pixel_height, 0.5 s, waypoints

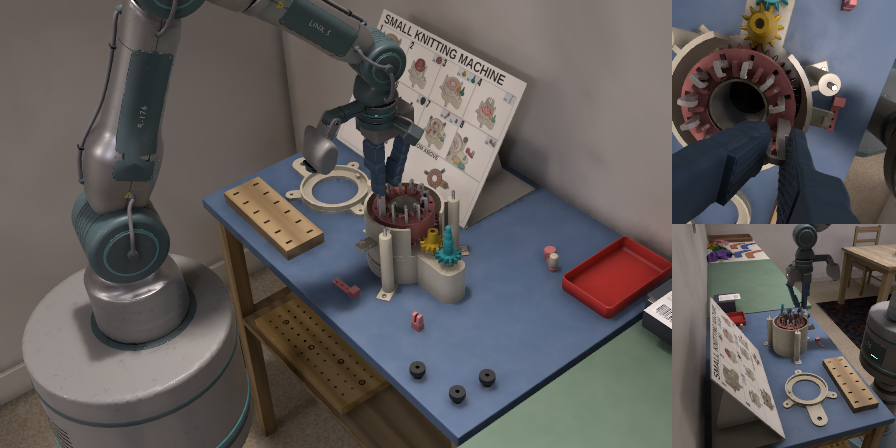R 3 963 1276, -1 100 0, -82 -1 -57, 11. Base. Camera 1160, -5 63 77, 100 8 0

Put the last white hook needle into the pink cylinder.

R381199166500500500489 B500500500
